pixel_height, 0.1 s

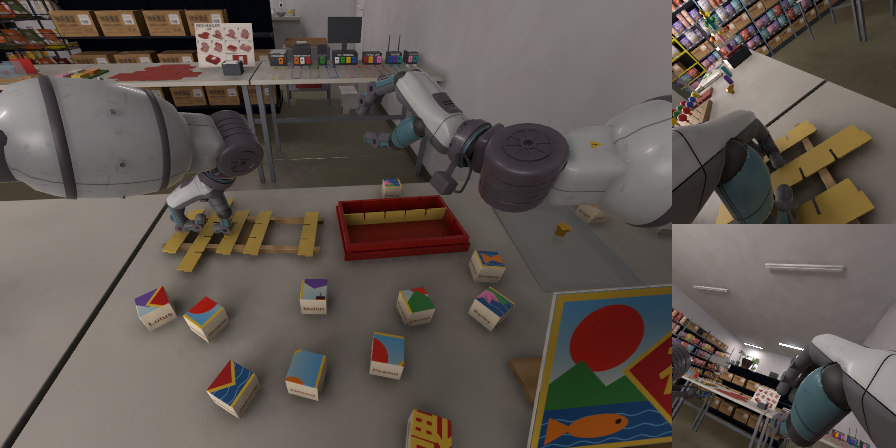R 61 175 500, -57 50 65, -17 -85 50, 27, tips 21 34 153, 30 81 154, 6 81 154. L -290 417 480, 0 100 0, 100 0 -4, 13, tips 24 -34 134, 26 -81 136, 9 -55 93. Base. Camera 428, 0 63 77, 100 0 0

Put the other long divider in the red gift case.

R369121253500500500501t500500500i500500500m500500500 L207232011500500500499t500500499i500502498m500500500 B500500500
